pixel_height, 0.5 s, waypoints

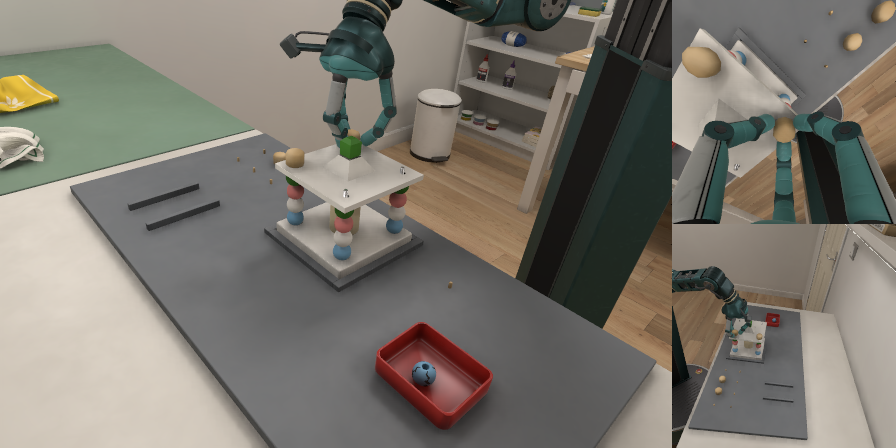R 37 275 650, 0 100 0, 57 -1 82, 26, tips 0 -21 152, 18 11 152, -18 11 152. Base. Camera 429, 3 56 83, 100 -5 0

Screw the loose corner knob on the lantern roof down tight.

R350133155499374500499t500500500i500500500m501500500 B500500501
